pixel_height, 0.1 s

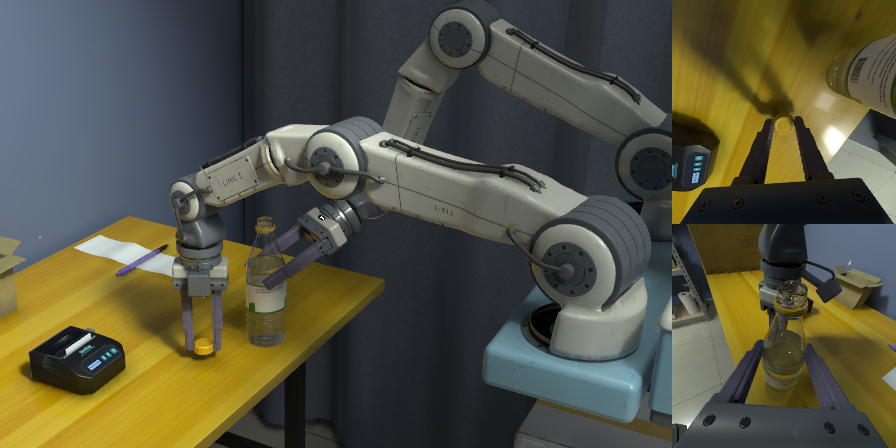R -105 682 1403, -78 45 -43, -48 0 88, 57. L -193 772 1341, 0 100 0, 100 0 3, 31. Camera 804, 1 39 92, 100 -2 0

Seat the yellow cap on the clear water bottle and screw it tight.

R261272122500500500496 L200302101500495500495
